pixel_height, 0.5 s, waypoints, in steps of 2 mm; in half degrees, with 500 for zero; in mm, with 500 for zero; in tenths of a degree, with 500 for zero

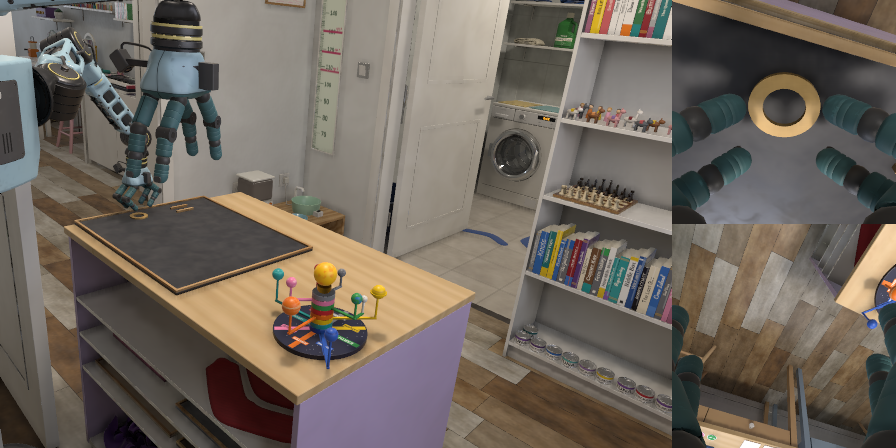R -187 183 681, 0 100 0, 29 0 96, 112, tips 19 -66 131, 19 66 131, -19 66 131, -19 -66 131. L -549 588 1556, 0 100 0, 47 1 88, 39, tips 19 28 112, 19 -28 112, -19 -28 112, -19 28 112. Base. Camera 1400, 3 35 94, 100 -9 0

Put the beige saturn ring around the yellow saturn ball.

R177157609500500500500 L138218390500500500499t500499499i500501499m500502499r500498499 B500500500
